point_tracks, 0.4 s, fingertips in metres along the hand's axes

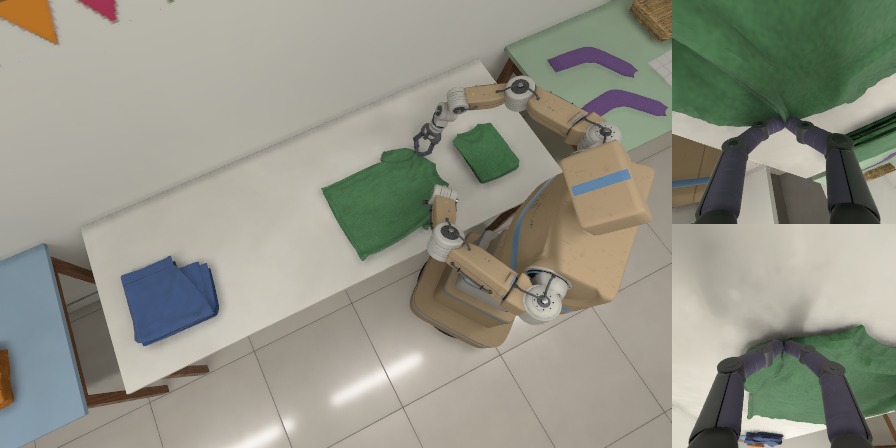R 348 -306 1674, -27 47 84, 62 75 -22, 0, tips 0 -9 145, 0 7 146. L 462 -77 1592, 42 6 91, -5 -99 9, 0, tips 0 10 144, 0 -7 144. Base. Camera 1512, -2 -33 -94
0: (431.0, 131.6, 1.574)
1: (415.9, 148.9, 1.676)
2: (419.1, 152.2, 1.672)
3 thumb: (0.000, -0.009, 0.145)
4 index: (0.000, 0.007, 0.146)
10: (445.1, 200.4, 1.483)
11: (450.0, 201.4, 1.593)
12: (450.3, 206.3, 1.591)
13 thumb: (0.000, 0.010, 0.144)
14 index: (0.000, -0.007, 0.144)
base: (0.000, 0.000, 0.000)

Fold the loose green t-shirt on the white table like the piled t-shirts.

0: (431.0, 131.9, 1.573)
1: (416.0, 149.2, 1.676)
2: (419.1, 152.6, 1.671)
3 thumb: (0.000, 0.000, 0.141)
4 index: (0.000, -0.006, 0.139)
10: (445.1, 200.4, 1.483)
11: (450.0, 201.3, 1.593)
12: (450.3, 206.3, 1.591)
13 thumb: (0.000, -0.009, 0.134)
14 index: (0.000, 0.020, 0.128)
